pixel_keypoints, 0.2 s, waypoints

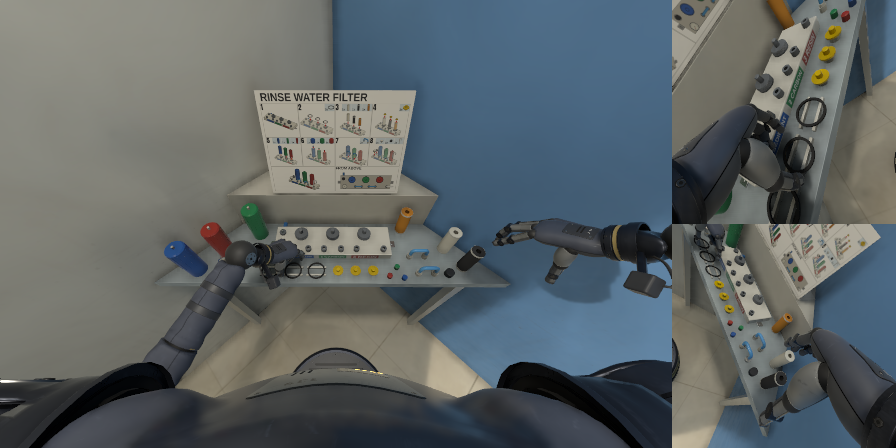R 417 77 499, 0 57 82, -61 -65 46, 96, tips 15 -12 123, 21 106 124, 4 106 125, -13 107 122, -28 104 102. L -147 138 744, 0 57 82, -72 56 -40, 45, tips 15 -5 125, 15 -88 126, 6 -44 74, -10 -40 66, -21 -39 59. Base. Head 0 55. Camera 736, 0 -57 -82

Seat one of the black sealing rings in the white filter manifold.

R730505502711579501660523502t500500500i500500500r500500500l500500500 L450539522449572522462556516t500500500i500500500m500500500r500500500l500500499 B500500499
